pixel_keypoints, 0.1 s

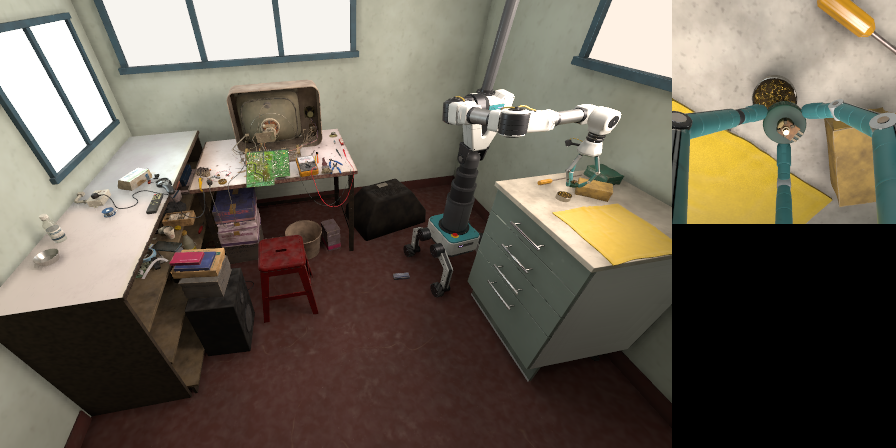R 1063 -184 1418, 4 78 62, 96 -21 21, 39, tips 0 -25 199, 23 13 199, -23 13 199. Base. Camera 1743, -3 -79 -62

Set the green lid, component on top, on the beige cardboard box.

R758394499741432500749430498t500510497i487492496m513493496 B500500500
